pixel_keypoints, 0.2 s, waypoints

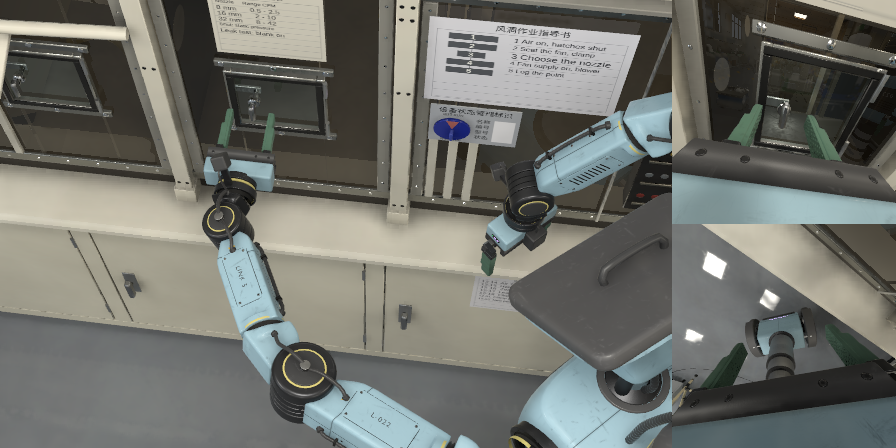R 305 42 1915, 3 46 89, 80 -55 26, 110. L -145 -176 1893, 13 -89 45, 99 12 -6, 60. Camera 2707, -3 -46 -89

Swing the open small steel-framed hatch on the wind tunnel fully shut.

R684486500647566500704504500 L397472489432382489386374489
